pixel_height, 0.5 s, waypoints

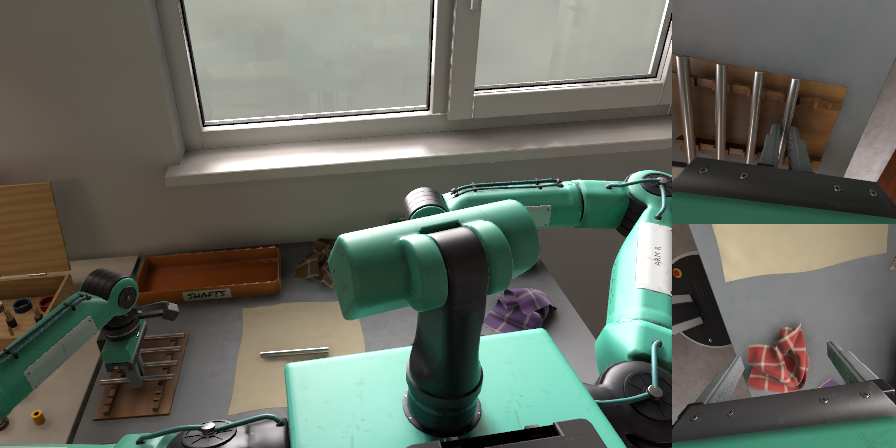R 131 695 811, 0 100 -1, -8 1 100, 110. L -418 795 759, 0 100 0, 6 0 -100, 11. Base. Camera 829, -2 52 85, 100 4 0

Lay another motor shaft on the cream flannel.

R421308134 L163358070501500499489
